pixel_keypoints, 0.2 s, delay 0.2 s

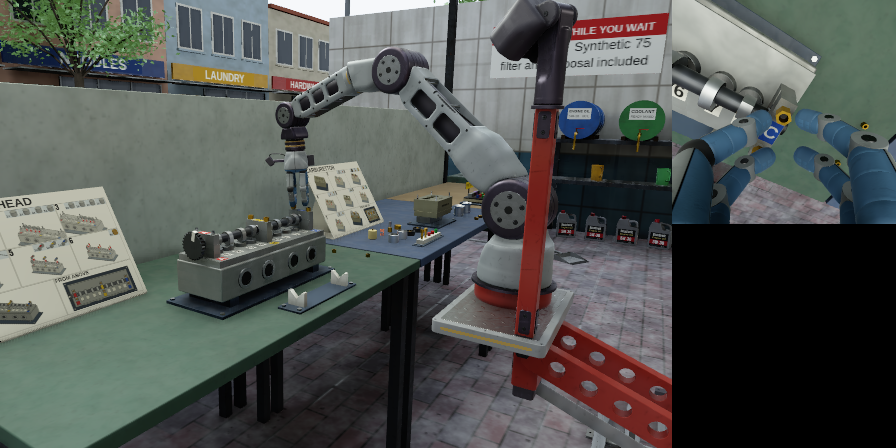R -110 -69 1494, 6 98 20, 2 -20 98, 19, tips 19 -17 147, 18 18 147, -18 16 147, -18 -16 146. Base. Camera 441, 2 -98 -20

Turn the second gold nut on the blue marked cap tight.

R459404505464464516457463502t500500500i500500500m500502500r500499500 B500500500
